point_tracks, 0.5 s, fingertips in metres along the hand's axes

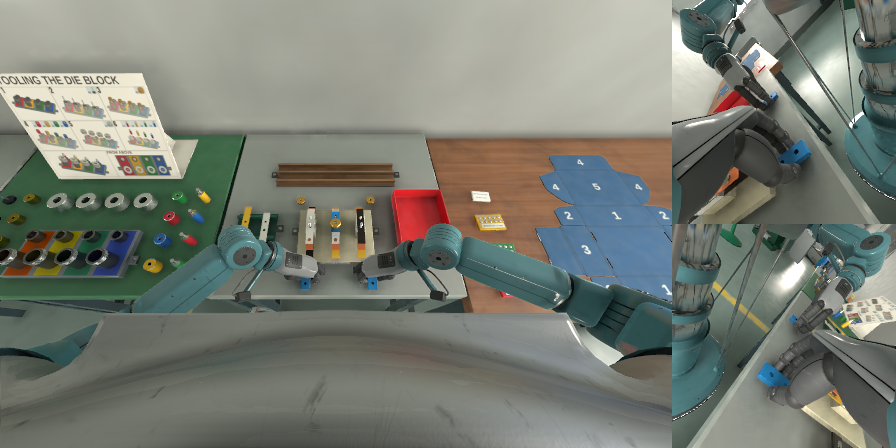R 99 143 599, 0 47 88, -100 -4 3, 25, tips 15 28 125, 24 67 125, 6 68 126. L -81 144 598, 0 47 88, -100 5 -3, 25, tips 15 -26 124, 24 -65 125, 7 -66 125. Base. Head 0 62. Camera 611, 0 -47 -88
0: (379.7, 262.5, 0.493)
1: (380.3, 277.0, 0.598)
2: (363.5, 276.2, 0.599)
3 thumb: (0.015, 0.028, 0.125)
4 index: (0.024, 0.067, 0.125)
5 middle: (0.006, 0.068, 0.126)
10: (298.5, 263.0, 0.493)
11: (296.5, 277.5, 0.598)
12: (313.2, 276.6, 0.599)
13 thumb: (0.015, -0.026, 0.124)
14 index: (0.024, -0.065, 0.125)
15 middle: (0.007, -0.066, 0.125)
base: (0.000, 0.000, 0.000)
head: (-0.001, 1.080)

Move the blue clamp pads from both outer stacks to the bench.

0: (379.8, 262.5, 0.493)
1: (382.5, 277.1, 0.598)
2: (361.6, 276.0, 0.600)
3 thumb: (0.015, 0.021, 0.125)
4 index: (0.024, 0.071, 0.125)
5 middle: (0.006, 0.071, 0.126)
10: (295.6, 256.4, 0.456)
11: (292.1, 273.2, 0.561)
12: (313.7, 272.1, 0.562)
13 thumb: (0.015, -0.022, 0.124)
14 index: (0.024, -0.072, 0.125)
15 middle: (0.006, -0.072, 0.125)
